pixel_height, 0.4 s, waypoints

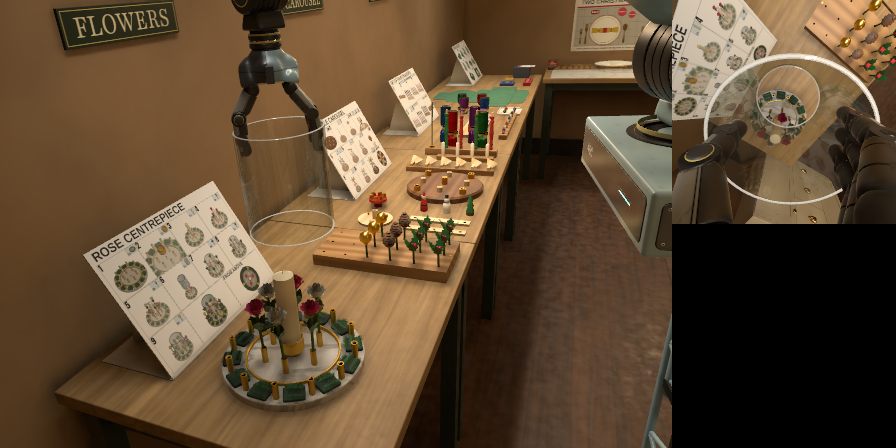R -139 269 1025, 0 100 0, 99 0 17, 122, tips 0 -64 181, 30 78 180, 0 81 178, -30 78 180. Camera 692, -3 41 91, 100 7 0

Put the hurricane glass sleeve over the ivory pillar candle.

R268143437500494499531t500449479i500543477m500500500r500543478
